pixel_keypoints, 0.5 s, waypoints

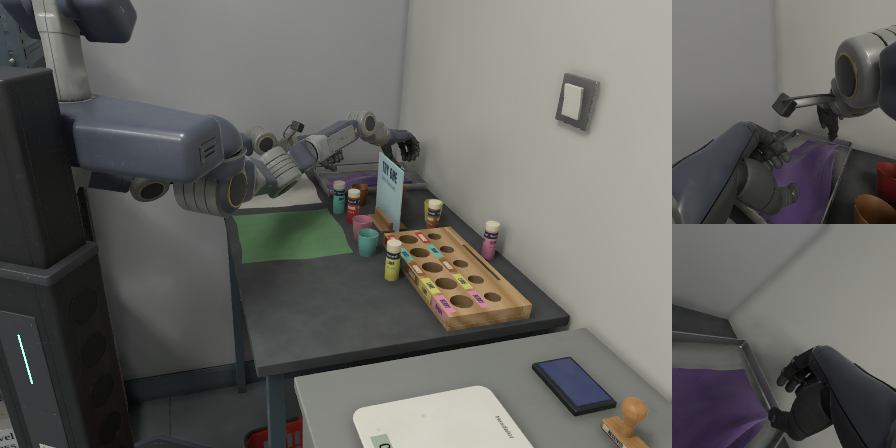R 193 -183 1565, 38 74 55, 56 -66 50, 28, tips 15 25 124, 21 69 125, 4 68 125, -13 69 121, -28 71 109. L -1 -175 1507, 71 62 34, -35 72 -60, 28, tips 15 -26 124, 21 -68 125, 4 -68 126, -12 -69 122, -28 -71 109. Base. Camera 1451, 3 -90 -44

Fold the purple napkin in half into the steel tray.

R545320481553380487561362490t500500500i500500500m500500500r500500500 L461332503486385518491367515t500500500i500500500m500500500r500499500l500500500 B500500500
